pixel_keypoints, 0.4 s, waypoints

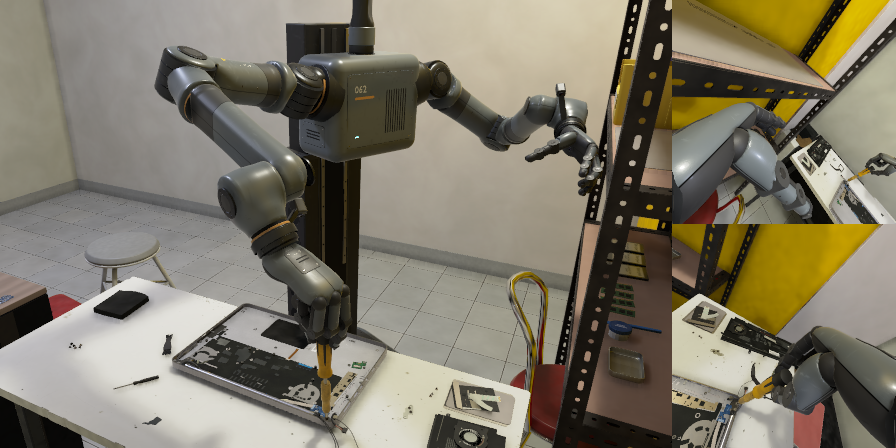R -18 156 708, 4 94 33, 77 18 -61, 7, tips 16 29 123, 25 60 125, 6 45 63, -14 43 56. L 447 -115 1041, -76 55 -34, -60 -42 68, 96, tips 17 13 122, 29 -106 124, 6 -107 125, -18 -107 121. Camera 582, 1 -92 -38

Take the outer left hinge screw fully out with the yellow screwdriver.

R483552496483668494497671510t505518494i498482493m500500501r500500500 L753370499
